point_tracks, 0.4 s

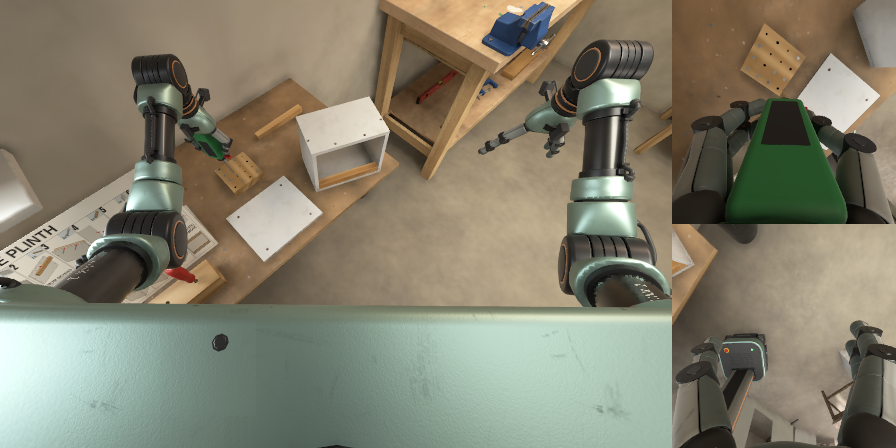R 431 -176 662, 0 31 95, 100 -1 0, 126, tips 0 -79 143, 12 78 144, -12 78 145. L -322 -204 749, 4 33 94, 97 23 -12, 35, tips 0 26 145, 12 -26 146, -12 -26 146. Base. Camera 820, 0 -42 -91
0: (554.3, 114.2, 0.548)
1: (485.8, 148.9, 0.662)
2: (547.2, 148.4, 0.662)
3: (0.000, -0.079, 0.143)
4: (0.012, 0.078, 0.144)
5: (-0.012, 0.078, 0.145)
10: (191.8, 116.4, 0.636)
11: (224.5, 149.1, 0.746)
12: (205.8, 145.1, 0.752)
13: (0.000, 0.026, 0.145)
14: (0.012, -0.026, 0.146)
15: (-0.012, -0.026, 0.146)
base: (0.000, 0.000, 0.000)

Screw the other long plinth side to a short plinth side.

0: (554.6, 114.3, 0.547)
1: (485.9, 149.0, 0.661)
2: (547.3, 148.5, 0.662)
4: (0.012, 0.078, 0.145)
10: (203.5, 112.1, 0.670)
11: (229.2, 146.7, 0.777)
12: (216.2, 143.6, 0.782)
13: (0.000, -0.015, 0.121)
14: (0.012, 0.009, 0.131)
15: (-0.012, 0.009, 0.131)
